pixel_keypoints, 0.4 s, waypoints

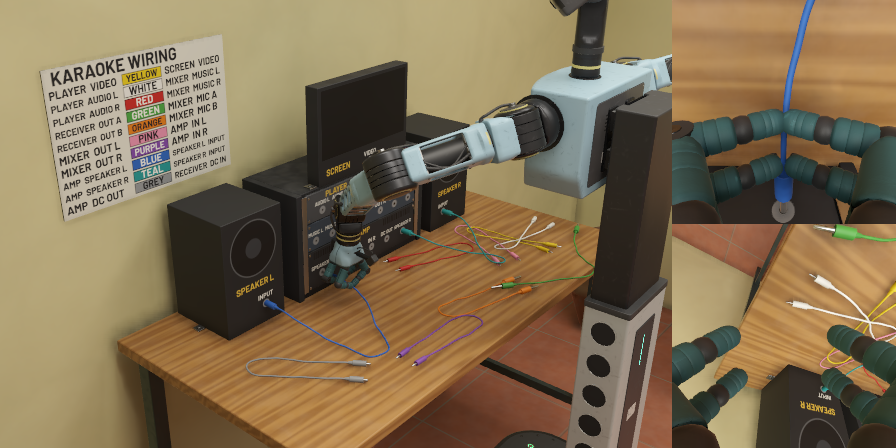R 685 -187 2385, -29 84 45, -20 41 -89, 58, tips 19 -37 119, 19 37 119, -19 37 119, -19 -36 120. L 24 160 2009, -4 89 46, -68 31 -66, 0, tips 19 5 107, 19 -6 107, -19 -8 107, -19 8 107. Base. Camera 1015, -1 -91 -41

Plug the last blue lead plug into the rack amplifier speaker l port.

R747350500729399498730410502t500500500i500500500m500500501r500500500 L507528504502593503507589503t500492494i500512491m500513490r500487490 B500500500
